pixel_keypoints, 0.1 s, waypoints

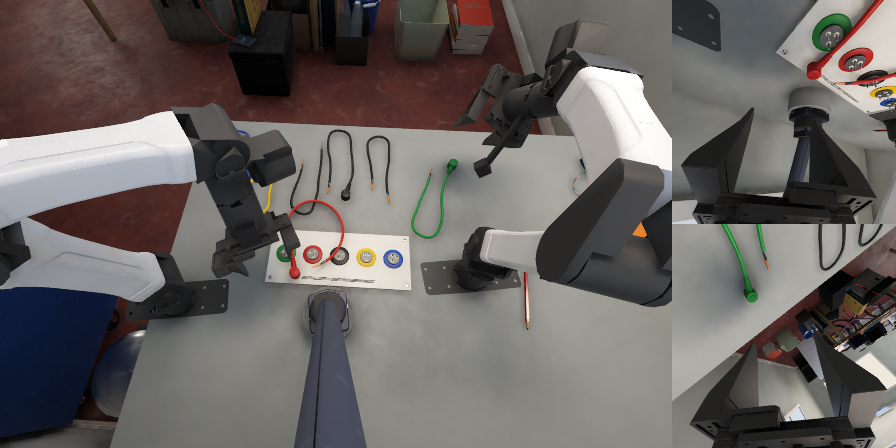R 283 -188 634, -19 -20 96, -88 -40 -26, 75. L -123 67 543, 24 85 46, 92 -35 17, 75. Camera 624, 0 -44 -90

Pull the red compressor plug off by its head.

done
